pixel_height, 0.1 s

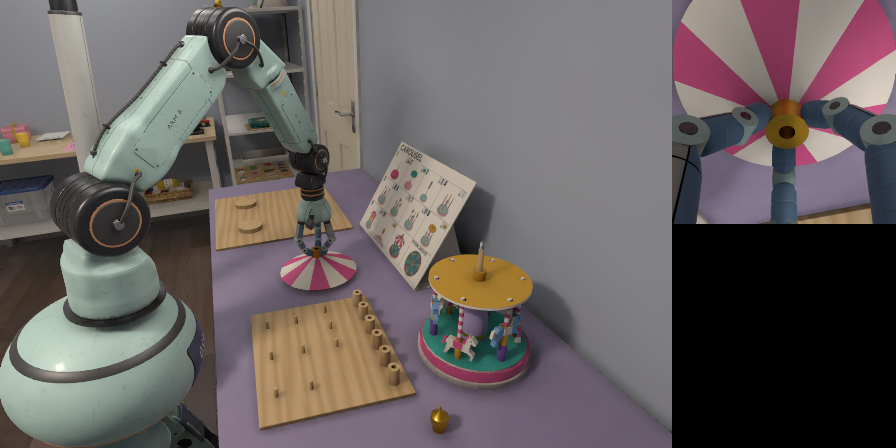R -80 545 1019, 0 100 0, -83 0 55, 24, tips 0 -19 147, 19 11 146, -17 10 147. Base. Camera 616, -2 42 91, 100 5 0

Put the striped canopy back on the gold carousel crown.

R318242089500499501485t500505498i495497498m506497498
